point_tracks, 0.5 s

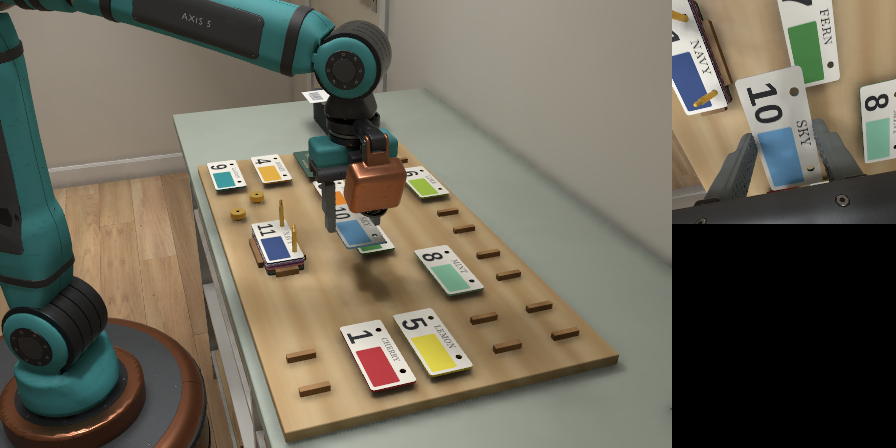R 23 -7 952, 1 87 49, 96 -15 25, 54. Camera 565, 0 -87 -49
0: (352.1, 137.4, 0.894)
1: (326.3, 221.7, 0.943)
2: (376.6, 213.8, 0.962)

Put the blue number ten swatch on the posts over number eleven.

0: (273.1, 123.9, 0.941)
1: (255.5, 204.3, 0.991)
2: (298.2, 198.2, 1.007)
